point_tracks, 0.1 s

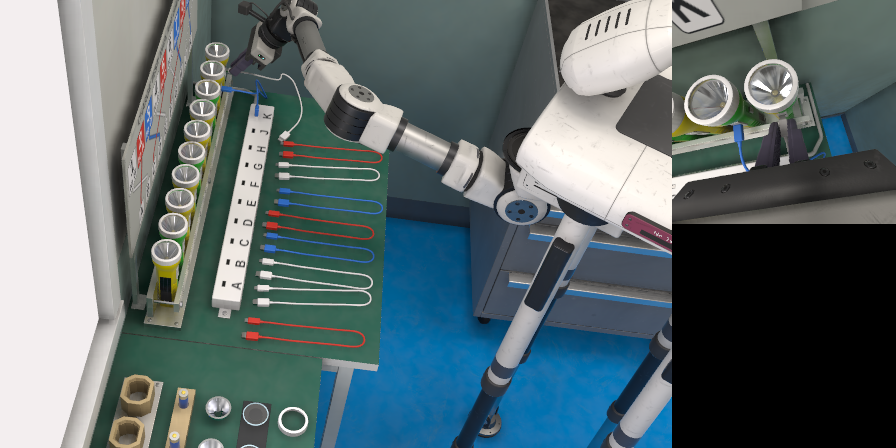R -230 -360 2116, -67 45 59, 8 -75 66, 11. Base. Camera 2285, 12 -65 -75
0: (268.0, 37.0, 2.046)
1: (234.2, 70.9, 2.106)
2: (236.2, 62.2, 2.127)
base: (0.000, 0.000, 0.000)

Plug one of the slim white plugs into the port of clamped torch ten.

0: (265.2, 37.2, 2.044)
1: (231.6, 69.4, 2.108)
2: (233.0, 63.9, 2.122)
